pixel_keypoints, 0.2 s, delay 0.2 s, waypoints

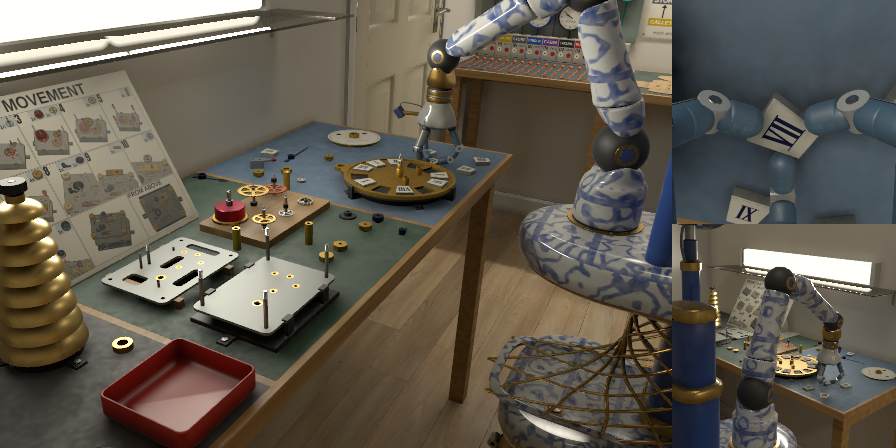R 231 -147 1501, -5 92 38, 71 -23 66, 29, tips 0 -22 131, 20 11 132, -20 11 132. Base. Camera 1269, 2 -91 -41

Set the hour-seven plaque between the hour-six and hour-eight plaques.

R600324496590400499599397493t500504498i491496495m508497495 B500500500
